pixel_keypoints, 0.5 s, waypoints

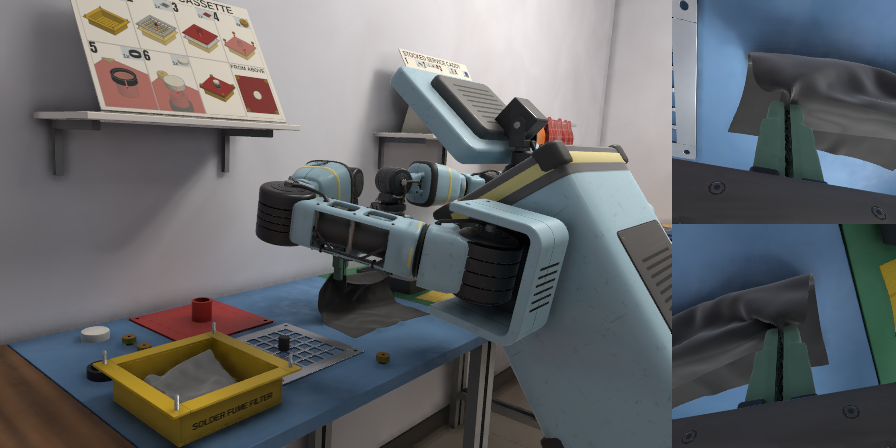R 133 100 1389, -4 99 16, 79 -7 61, 2. L 9 113 1252, -4 99 15, 67 -8 74, 2. Base. Camera 410, 4 -99 -15

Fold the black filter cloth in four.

R559494490554565491559563488 L509501490509579488505580492 B500500500
